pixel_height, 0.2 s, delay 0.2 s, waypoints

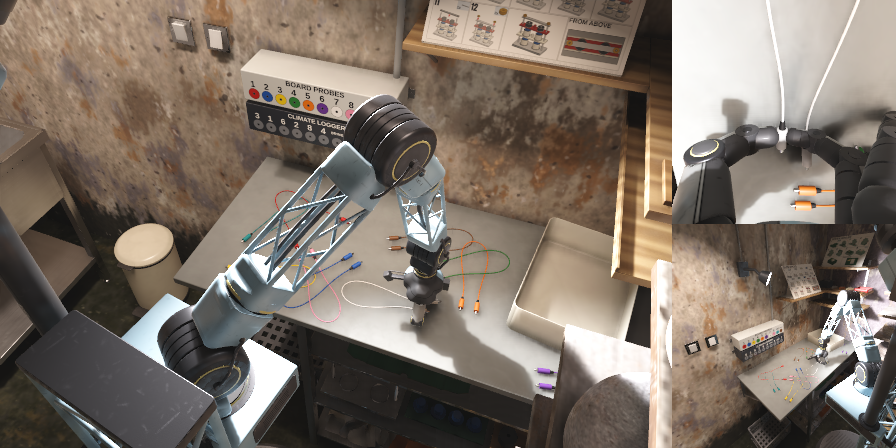R 208 1236 870, 2 100 4, 24 -4 97, 7, tips 0 -18 157, 30 124 158, 0 12 160, -30 123 159. Base. Camera 1239, -1 72 70, 100 2 0

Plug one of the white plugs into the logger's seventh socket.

R418309003499501500493t500518489i500487510m500472480r500487510 B500500500
